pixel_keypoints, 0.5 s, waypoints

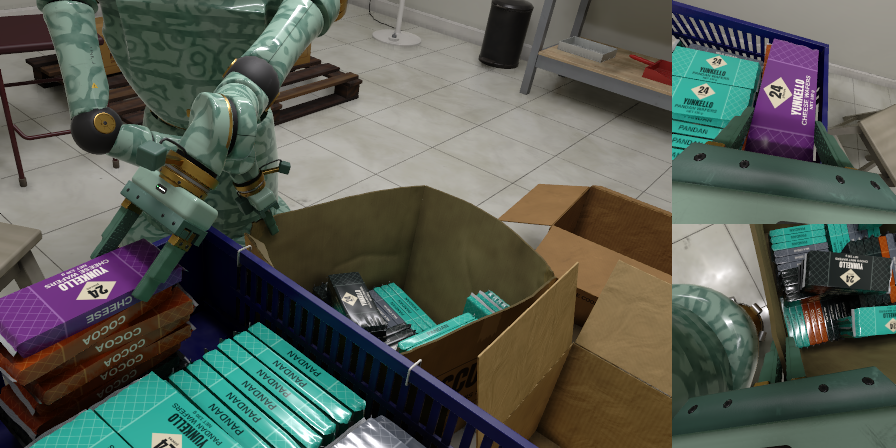R -151 9 1446, 29 74 61, 55 39 -74, 7. L -252 56 733, -55 83 -7, -73 -44 52, 80. Camera 1160, 10 -83 -54

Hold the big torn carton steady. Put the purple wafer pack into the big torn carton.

R416445500432501499437506503 L382375511306477504352524514
